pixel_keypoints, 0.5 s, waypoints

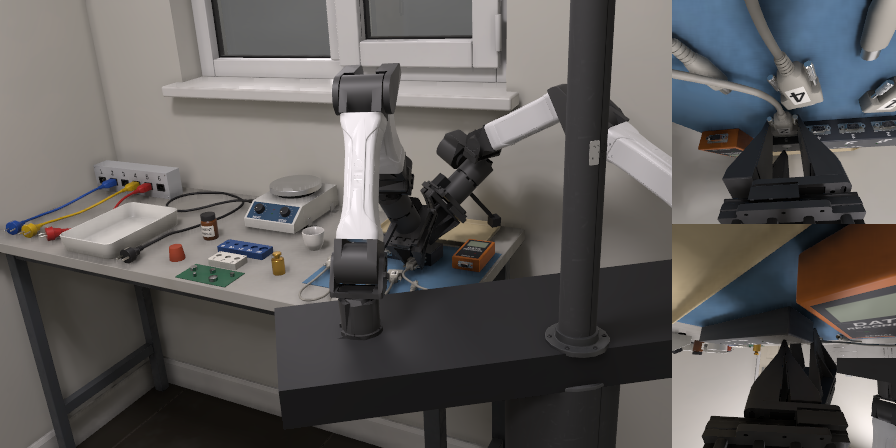R 208 34 1541, -69 72 5, 28 33 -90, 0. L 164 83 1504, 40 55 73, -83 -13 55, 30. Camera 659, -8 -93 -37

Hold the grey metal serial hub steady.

R632462501592518501596524502 L561511499569555498586559503
